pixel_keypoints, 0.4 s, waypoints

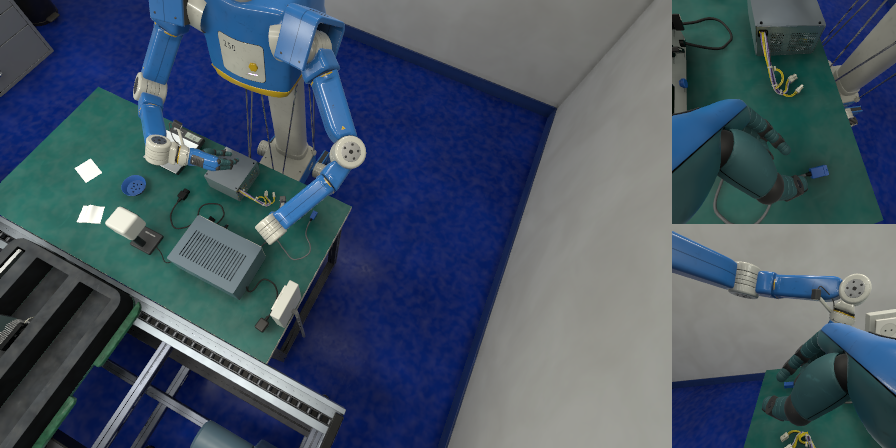R -347 -223 1207, 60 -24 77, 72 59 -37, 12, tips 15 27 124, 15 66 125, 6 43 74. L -147 -30 1276, 64 -12 76, 77 6 -63, 19, tips 15 -23 125, 15 -70 126, 6 -43 74. Base. Camera 1297, 5 -39 -92

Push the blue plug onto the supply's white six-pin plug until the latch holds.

R399434541411425552422430556t500500499i499501500m500500499 L448502531473494539463487533t500500500i499500500m500500499 B500500500
